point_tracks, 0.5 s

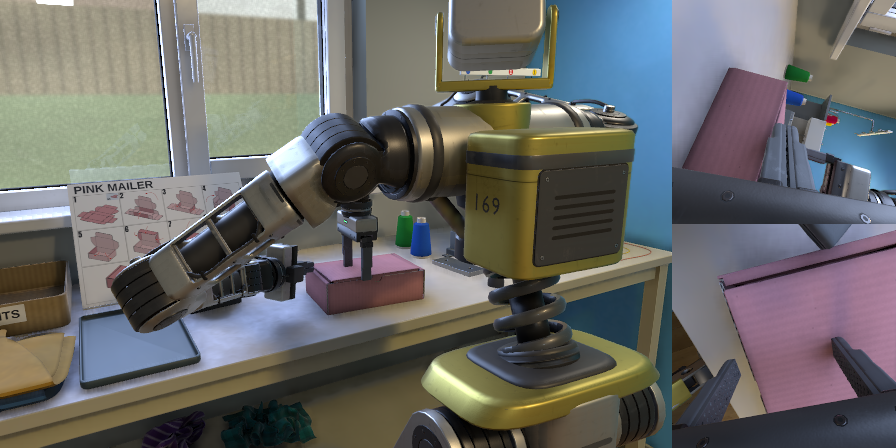R 46 96 1096, 2 97 23, -35 -21 91, 92. L -63 95 1109, 52 -3 86, 6 -100 -7, 0. Base. Camera 420, -2 -98 -22
0: (355.2, 213.3, 1.068)
1: (366.2, 274.3, 1.044)
2: (346.2, 259.7, 1.147)
10: (273.0, 272.3, 1.006)
11: (306.8, 261.4, 1.108)
12: (306.3, 270.3, 1.109)
base: (0.000, 0.000, 0.000)

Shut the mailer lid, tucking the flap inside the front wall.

0: (355.3, 218.3, 1.072)
1: (367.0, 279.0, 1.045)
2: (346.8, 265.1, 1.148)
10: (226.6, 279.0, 0.952)
11: (257.6, 260.1, 1.064)
12: (260.7, 282.8, 1.063)
